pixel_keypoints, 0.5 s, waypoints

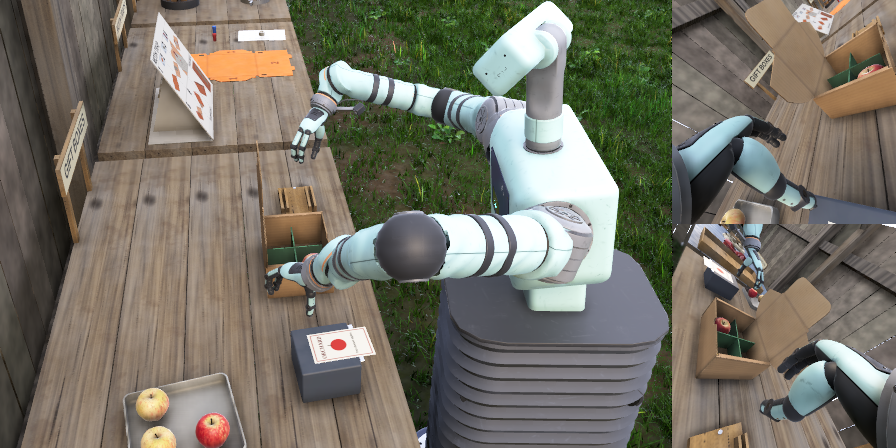R -69 -161 1711, -16 91 37, -57 22 -79, 40, tips 13 13 104, 17 66 106, 3 66 105. L -83 141 1348, -16 74 65, 79 49 -37, 73, tips 12 4 104, 18 -82 106, 3 -82 105. Base. Camera 1008, 1 -83 -56

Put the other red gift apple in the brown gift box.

R478325500479395502462401498t500500500i500500500m500500500 L414652397426742403383707394t500500500i500500499m500500500 B500500500
